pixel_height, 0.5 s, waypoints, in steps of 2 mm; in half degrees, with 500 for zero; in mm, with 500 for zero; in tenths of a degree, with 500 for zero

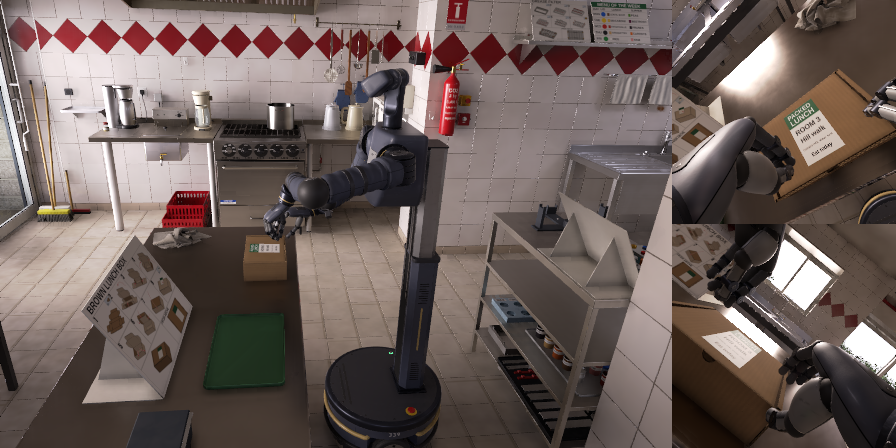R -192 763 1761, -53 83 -18, -78 -56 -28, 44, tips 15 16 124, 21 78 125, 4 72 125, -12 78 121, -27 80 109. L -191 713 1611, 20 98 2, 97 -20 13, 0, tips 14 -42 123, 21 -53 126, 4 -52 125, -13 -52 122, -28 -54 110. Base. Camera 1740, 1 38 93, 100 -3 0

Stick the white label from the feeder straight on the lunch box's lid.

R281214512500500500503t500500500i500500500m500506500r500500500l500501500 L278231530500500500515t501512501i500489500m500489501r500488500l500488500 B500500500
